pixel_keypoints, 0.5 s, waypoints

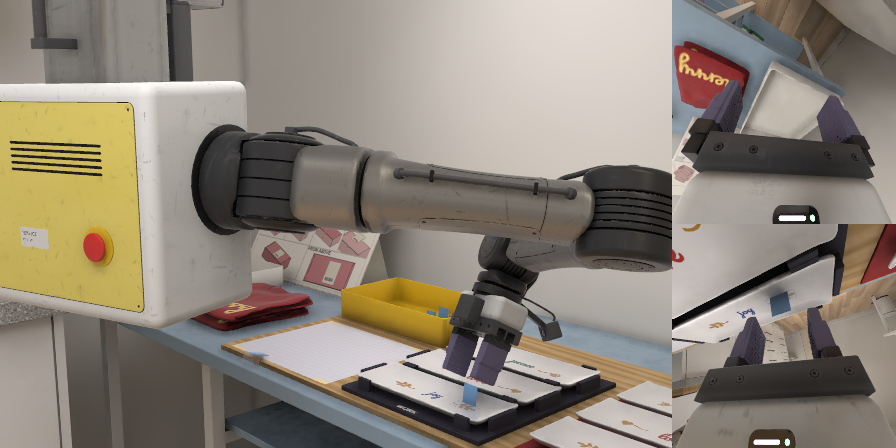R 185 200 1179, -37 92 -16, 47 3 -88, 54. L -440 -38 1665, 1 99 17, -85 -8 53, 94. Base. Camera 475, -1 -99 -17

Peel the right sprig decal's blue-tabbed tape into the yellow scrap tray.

R647586491633710492627713520 L271378500 B500500500
